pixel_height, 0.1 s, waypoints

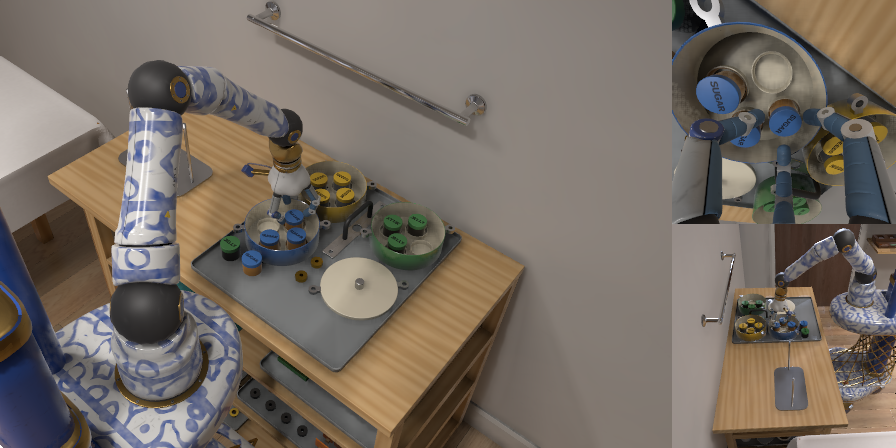R -44 1051 1068, 6 99 9, 62 -11 78, 50, tips 0 -33 146, 29 17 146, -29 16 146. Base. Camera 1121, 4 71 70, 100 -5 0

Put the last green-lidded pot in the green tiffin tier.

R283208080500499500499t500500500i500500500m500500500 B500500500
